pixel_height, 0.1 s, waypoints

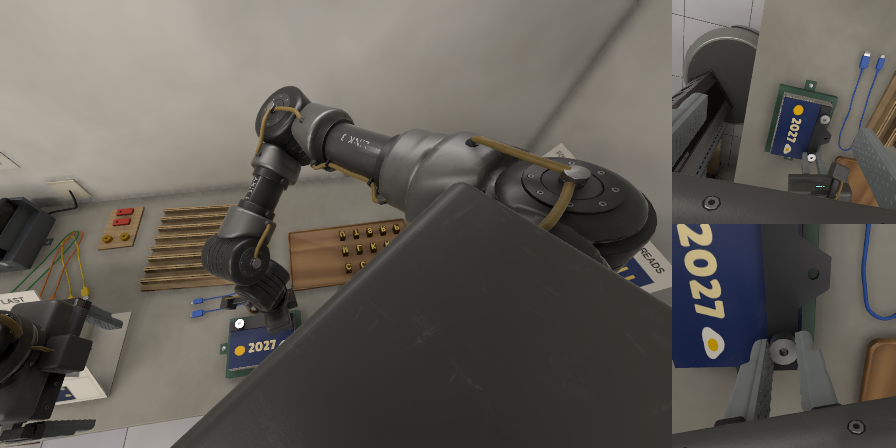R -129 672 187, 0 100 0, -34 0 94, 19. L -319 417 46, 0 100 0, -14 0 99, 110. Base. Head -44 56. Camera 735, 0 83 56, 100 0 0

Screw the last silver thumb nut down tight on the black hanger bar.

R281315063500585500490 L095369319500500500500 B500500500 E503499
